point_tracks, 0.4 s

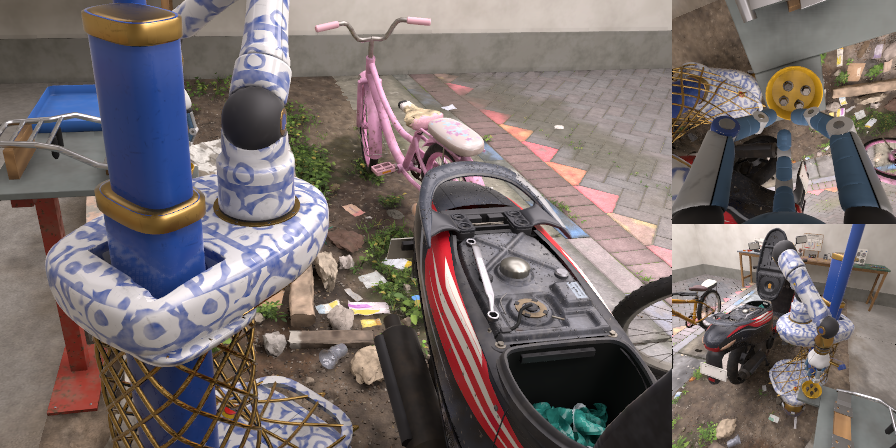R -382 -187 1579, -4 87 48, 58 -38 72, 20, tips 0 -19 147, 16 9 146, -16 9 146. Base. Camera 705, 3 -87 -49
0: (169.6, 95.0, 1.521)
1: (167.4, 146.5, 1.564)
2: (180.3, 141.5, 1.593)
3: (0.000, -0.019, 0.147)
4: (0.016, 0.009, 0.146)
5: (-0.016, 0.009, 0.146)
base: (0.000, 0.000, 0.000)

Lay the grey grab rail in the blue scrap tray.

0: (169.3, 92.8, 1.518)
1: (166.0, 144.9, 1.559)
2: (181.1, 139.2, 1.593)
3: (0.000, -0.024, 0.148)
4: (0.021, 0.012, 0.148)
5: (-0.021, 0.012, 0.148)
